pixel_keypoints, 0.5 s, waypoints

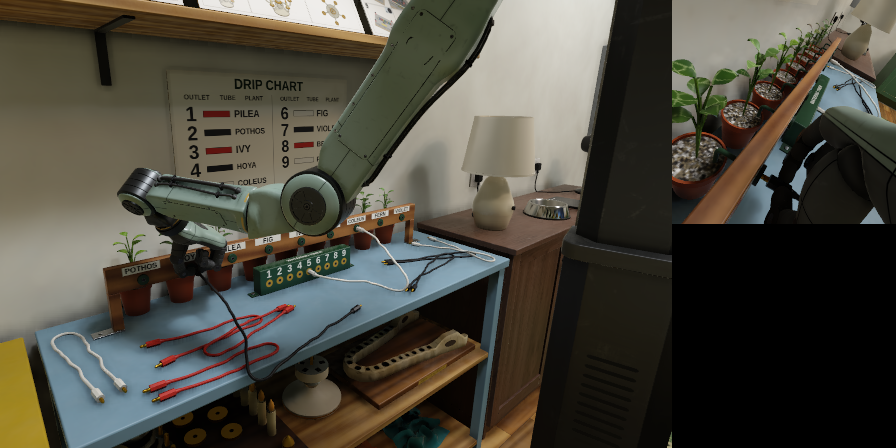R -313 117 958, -16 90 41, 71 -19 68, 0, tips 24 41 128, 26 67 131, 8 54 76, -14 52 67. Base. Camera 1263, 1 -96 -28

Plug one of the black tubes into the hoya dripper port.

R360502504356572506362570502t502517490i502483489m500500500r500499500 B500500500
